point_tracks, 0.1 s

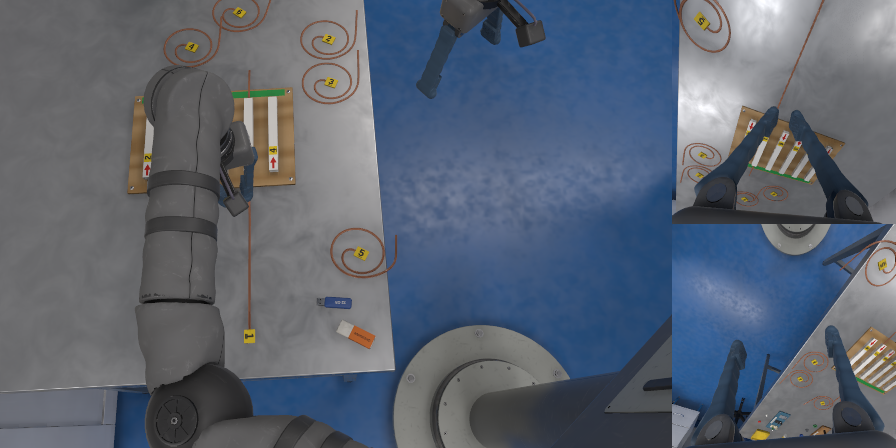R 185 -246 822, 2 33 94, -74 64 -21, 124. L -158 -49 853, 3 34 94, -96 27 -7, 18. Camera 898, -2 -33 -94
0: (476.1, 2.7, 0.709)
1: (491.1, 32.1, 0.837)
2: (424.5, 87.5, 0.808)
10: (215.3, 156.6, 0.740)
11: (221.3, 194.7, 0.852)
12: (245.3, 188.3, 0.854)

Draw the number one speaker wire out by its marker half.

0: (476.2, 2.7, 0.709)
1: (491.1, 32.2, 0.837)
2: (424.5, 87.5, 0.807)
10: (226.7, 158.0, 0.791)
11: (230.1, 191.9, 0.904)
12: (253.1, 188.4, 0.905)
